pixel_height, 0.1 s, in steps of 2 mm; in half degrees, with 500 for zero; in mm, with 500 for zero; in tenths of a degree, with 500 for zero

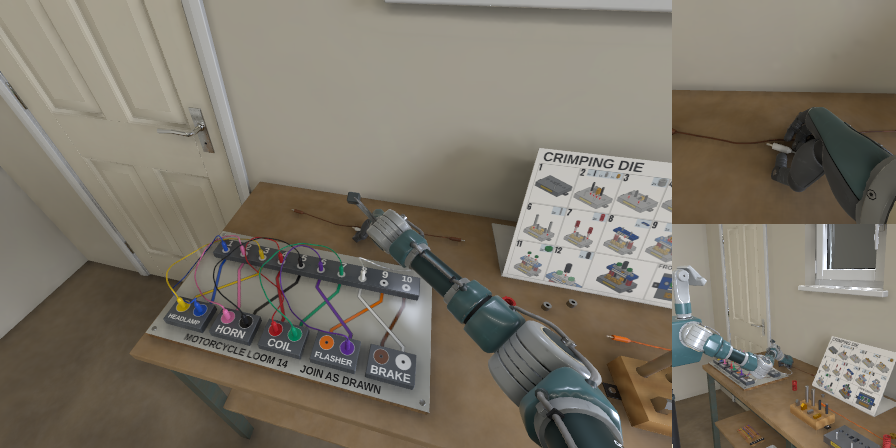R 68 582 574, -45 84 30, 55 0 83, 11, tips 18 29 106, 17 65 108, 6 43 74, -10 40 66, -21 39 59. Base. Camera 1430, 0 69 72, 100 0 0

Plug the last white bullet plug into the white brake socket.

R359232422500500500501t500500500i500500500m500500500r500500500l500500499 B500500500
